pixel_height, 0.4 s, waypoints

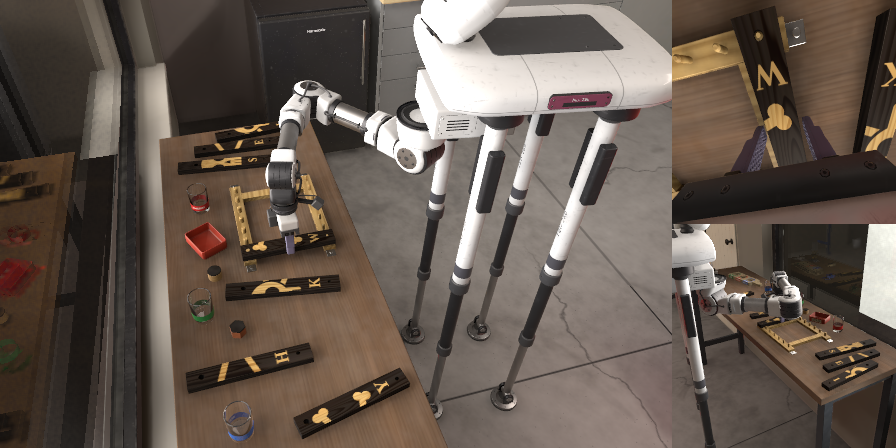R -129 1038 1033, 1 100 0, 26 0 -97, 50. Base. Camera 1073, 0 69 73, 100 0 0

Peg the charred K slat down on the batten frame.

R286232072500502500501 B500500500
